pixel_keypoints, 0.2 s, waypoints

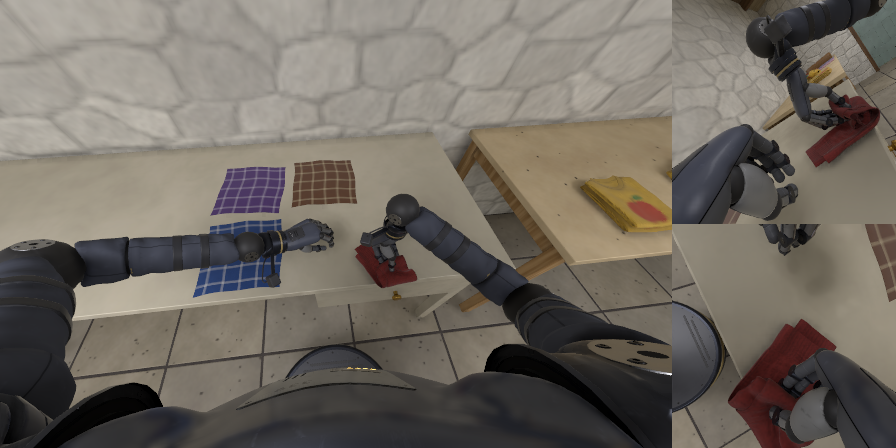R 157 124 660, 35 86 37, -46 -19 87, 6, tips 16 37 124, 22 57 125, 4 58 125, -13 52 122, -28 55 109. L -29 63 663, 48 31 82, -77 60 23, 8, tips 15 -35 124, 21 -58 125, 4 -59 126, -12 -59 122, -28 -61 109. Base. Head -5 55. Camera 1454, 0 -57 -82

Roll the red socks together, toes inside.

R549517457554564512549558497t500512496i499491497m500498499r500500500l500501500 L465514499487533497492527501t500500500i500500500m500500500r500500500l499499500 B500500501 E502500
